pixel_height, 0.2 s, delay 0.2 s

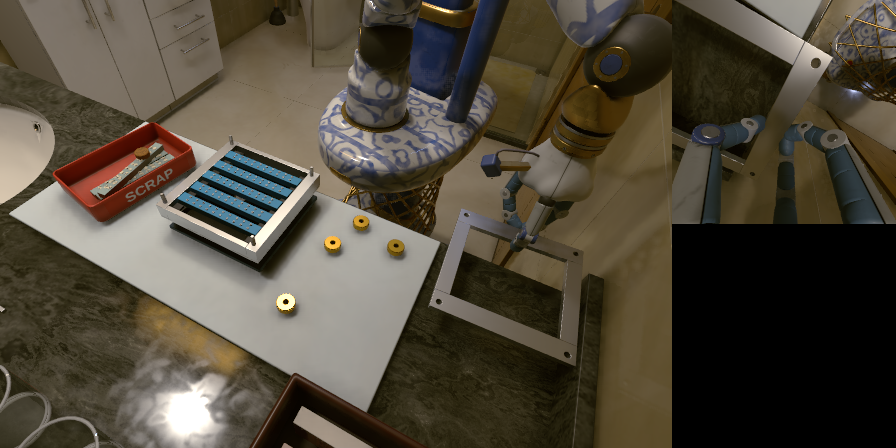R 290 419 348, -2 100 -6, 47 6 88, 13, tips 0 -31 146, 7 4 142, -2 5 144. Camera 481, 3 77 64, 100 -4 0

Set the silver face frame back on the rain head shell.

R516219080498515501523t500539477i465480463m535476455
